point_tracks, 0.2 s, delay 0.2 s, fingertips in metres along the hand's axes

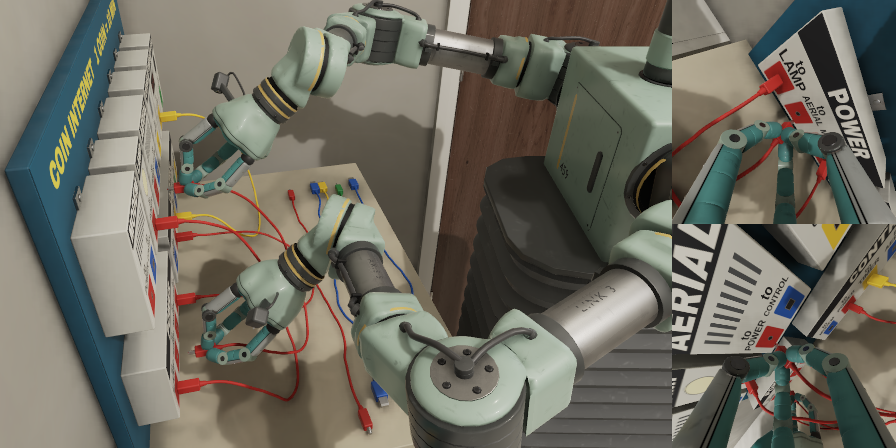R -203 -60 758, -75 63 23, 62 53 57, 4, tips 0 -5 144, 12 4 145, -11 4 145. L -165 160 726, -74 64 22, -63 -53 -57, 4, tips 0 5 144, 12 -4 146, -12 -4 145. Base. Camera 1504, 0 -81 -58
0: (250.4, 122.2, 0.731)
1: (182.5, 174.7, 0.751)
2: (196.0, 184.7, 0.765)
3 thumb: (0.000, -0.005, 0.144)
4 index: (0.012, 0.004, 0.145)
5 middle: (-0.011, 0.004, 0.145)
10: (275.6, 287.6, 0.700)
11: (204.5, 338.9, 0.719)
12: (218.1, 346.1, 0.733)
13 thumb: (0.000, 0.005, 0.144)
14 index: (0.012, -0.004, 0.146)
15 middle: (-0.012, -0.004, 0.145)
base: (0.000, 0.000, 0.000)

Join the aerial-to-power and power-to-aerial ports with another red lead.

0: (237.4, 122.5, 0.726)
1: (172.0, 177.2, 0.749)
2: (183.5, 185.3, 0.761)
3 thumb: (0.000, 0.003, 0.139)
4 index: (-0.004, -0.002, 0.136)
5 middle: (0.005, -0.002, 0.137)
10: (262.2, 288.6, 0.696)
11: (193.5, 342.0, 0.717)
12: (205.3, 347.9, 0.728)
13 thumb: (0.000, -0.003, 0.139)
14 index: (-0.004, 0.002, 0.137)
15 middle: (0.004, 0.002, 0.136)
